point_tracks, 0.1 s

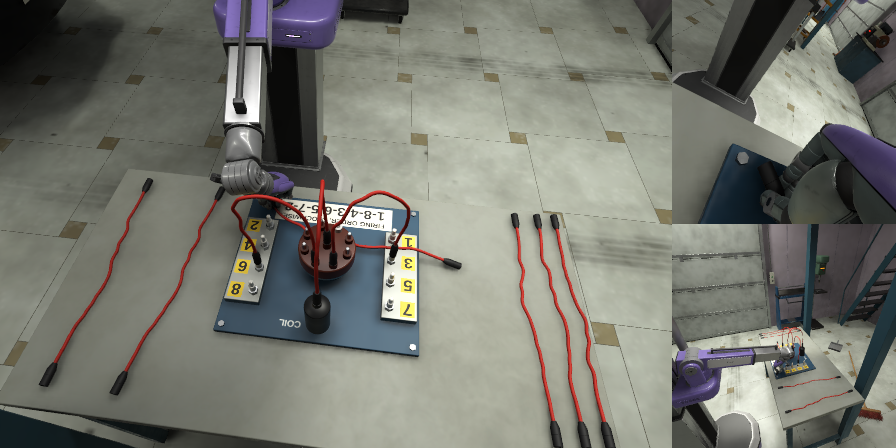R -162 -52 1019, -3 63 78, 42 -70 58, 4, tips 24 39 121, 16 62 122, 5 54 121, -8 28 65, -17 31 57. Base. Camera 823, 2 -57 -82
0: (267.6, 169.2, 0.926)
1: (270.3, 206.2, 1.012)
2: (275.0, 200.0, 1.026)
3: (0.024, 0.039, 0.121)
4: (0.016, 0.062, 0.122)
5: (0.005, 0.054, 0.121)
6: (-0.008, 0.028, 0.065)
7: (-0.017, 0.031, 0.057)
base: (0.000, 0.000, 0.000)

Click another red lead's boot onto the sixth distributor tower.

0: (267.8, 169.0, 0.926)
1: (270.8, 205.6, 1.014)
2: (274.7, 200.4, 1.025)
3: (0.022, 0.056, 0.114)
4: (0.019, 0.051, 0.120)
5: (0.005, 0.047, 0.118)
6: (-0.009, 0.028, 0.063)
7: (-0.016, 0.031, 0.057)
